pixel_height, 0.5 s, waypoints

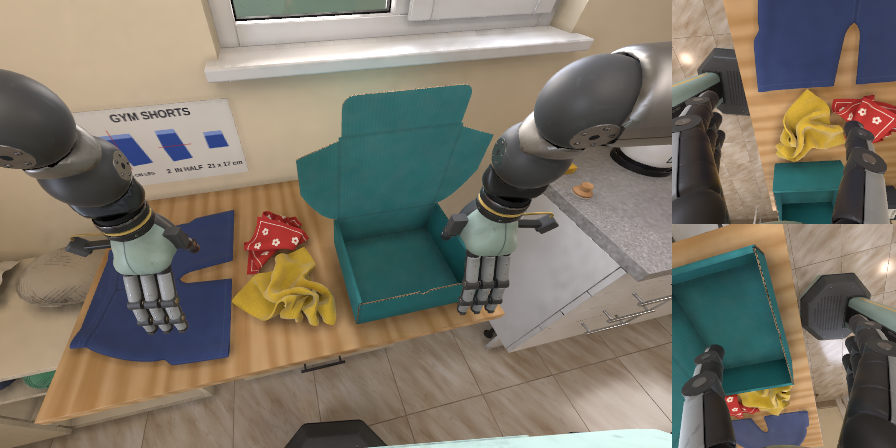R 221 417 268, 0 100 0, 6 0 -100, 126, tips 0 -75 145, 23 74 147, 0 74 147, -23 74 147. L -265 416 238, 1 100 0, -6 0 100, 126, tips 0 76 145, 23 -74 147, 0 -74 147, -23 -74 147. Base. Camera 626, 0 75 66, 100 0 0

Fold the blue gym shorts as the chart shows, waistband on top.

R460266209 L178281209500500500500 B528642538
